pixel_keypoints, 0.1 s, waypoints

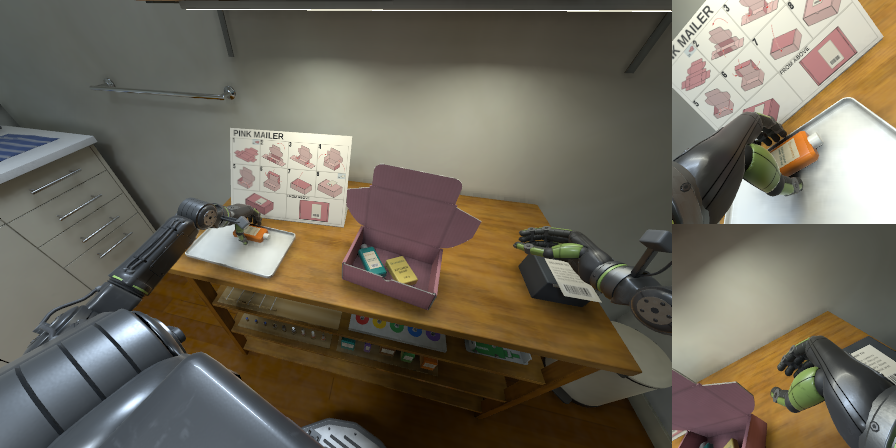R 424 37 532, -65 -10 75, 69 -49 53, 26, tips 15 26 125, 21 67 125, 4 67 125, -13 68 122, -28 70 109. L -276 23 772, 4 63 77, -28 75 -60, 68, tips 15 -5 125, 21 -88 125, 4 -88 125, -13 -88 122, -28 -90 109. Base. Head 30 43. Camera 1372, 0 -73 -68

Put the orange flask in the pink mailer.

R766538500684530503688516496t500500499i500500500m500500500r500500500l500500500 L402472504409524507421497499t500497500i500506500m500506500r500506500l500505500 B500500501 E499500
